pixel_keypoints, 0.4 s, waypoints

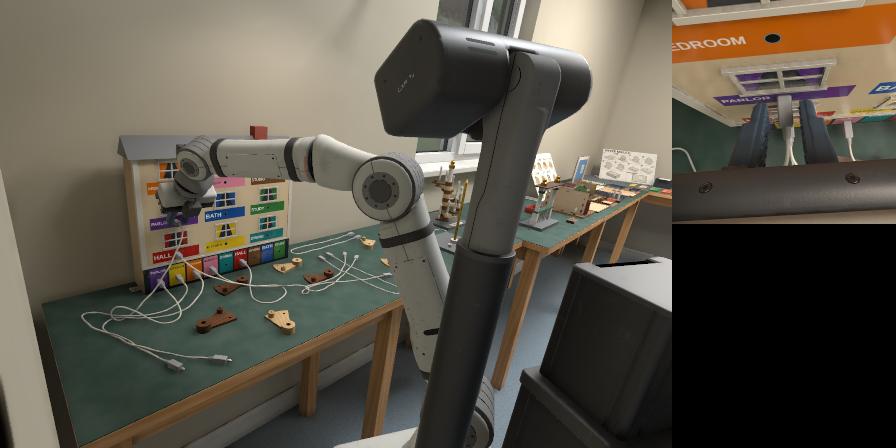R -372 -12 855, -51 51 69, 74 -15 66, 24. Base. Camera 1246, 9 -94 -32

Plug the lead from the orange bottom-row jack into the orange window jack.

R354430431339480454360478446 B500500500
